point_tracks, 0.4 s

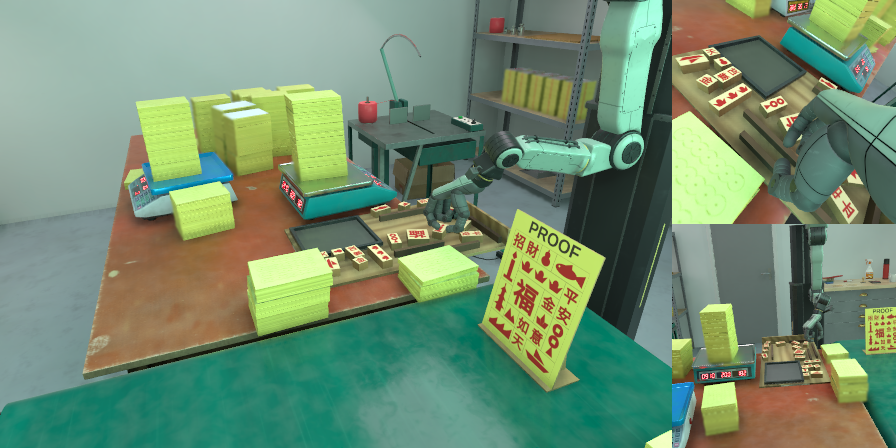R 283 21 1242, -9 97 22, -62 -23 75, 9, tips 22 37 129, 24 76 130, 8 52 90, -14 48 80. Base. Camera 1439, -4 -90 -44
0: (449.0, 186.0, 1.215)
1: (446.6, 232.2, 1.231)
2: (438.0, 229.5, 1.253)
3: (0.022, 0.037, 0.129)
4: (0.024, 0.076, 0.130)
5: (0.008, 0.052, 0.090)
6: (-0.014, 0.048, 0.080)
base: (0.000, 0.000, 0.000)

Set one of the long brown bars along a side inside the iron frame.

0: (463.8, 196.9, 1.217)
1: (457.0, 241.1, 1.251)
2: (451.4, 236.6, 1.276)
3: (0.022, 0.036, 0.129)
6: (-0.014, 0.048, 0.081)
